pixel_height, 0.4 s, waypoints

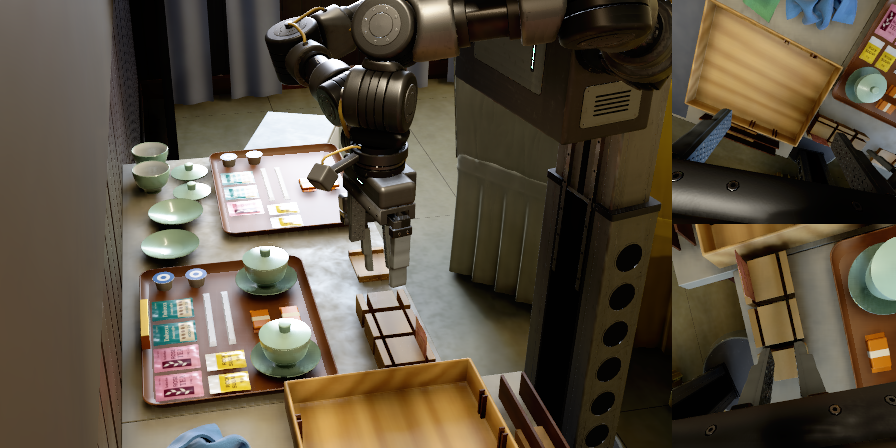R 72 814 1324, 10 94 -32, -98 3 -20, 24. L 51 604 1003, 0 100 0, -39 0 92, 110. Base. Camera 949, 0 49 87, 100 0 0

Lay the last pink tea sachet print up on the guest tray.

R414287132498500504500 L376252345 B500500500
